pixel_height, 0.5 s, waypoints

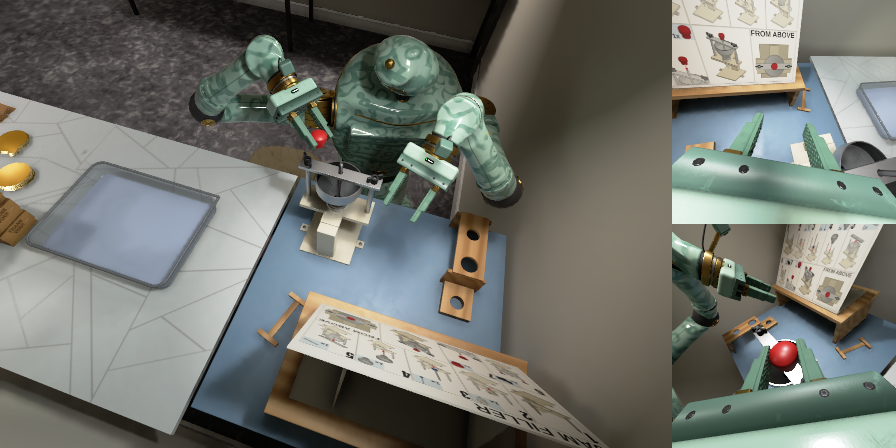R -8 534 545, 59 45 -67, -75 -2 -66, 34. L 164 570 392, -47 65 -60, -79 0 62, 56. Base. Camera 875, 4 85 52, 100 -5 0

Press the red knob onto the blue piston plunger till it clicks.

R322132337501498500490 L401207305 B500500500
